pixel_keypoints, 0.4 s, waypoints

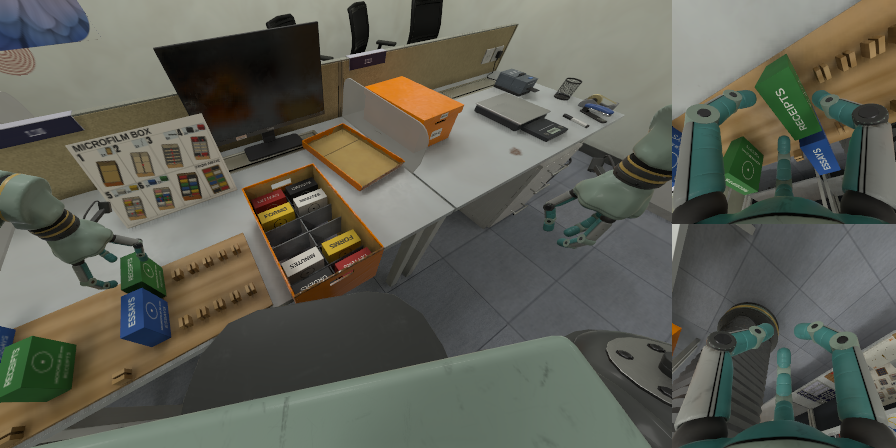R 489 18 484, -1 63 78, 64 60 -48, 28, tips 0 -22 147, 19 11 147, -19 11 147. L -526 102 549, 0 62 79, 85 -41 32, 72, tips 0 44 147, 38 -22 147, -38 -22 147. Base. Head -10 52. Camera 624, 0 -61 -79

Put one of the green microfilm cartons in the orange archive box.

R778450500t500501500i500500500m500500500 L254531546313556536275581542t500500500i500500500m500500500
